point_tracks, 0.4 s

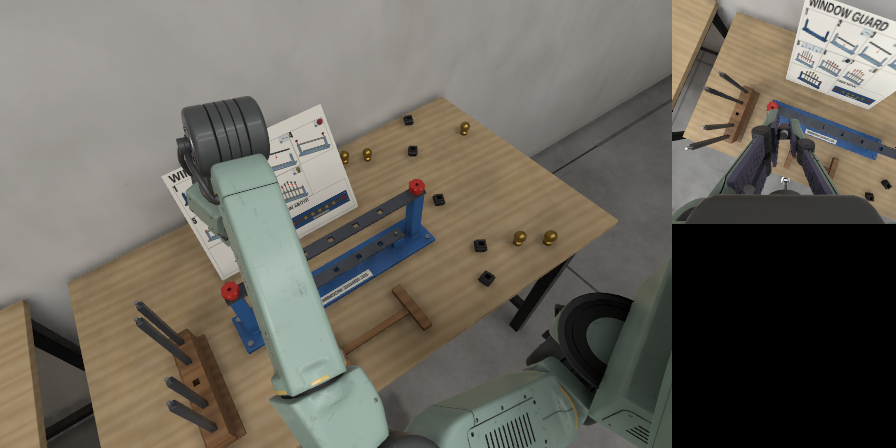R -167 4 606, -24 36 90, 61 -66 43, 11. Base. Camera 874, -9 -60 -80
0: (225.8, 191.7, 0.498)
1: (218.6, 232.6, 0.599)
2: (233.6, 218.9, 0.613)
base: (0.000, 0.000, 0.000)

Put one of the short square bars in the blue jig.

0: (243.4, 174.9, 0.536)
1: (243.9, 206.2, 0.647)
2: (254.9, 200.5, 0.653)
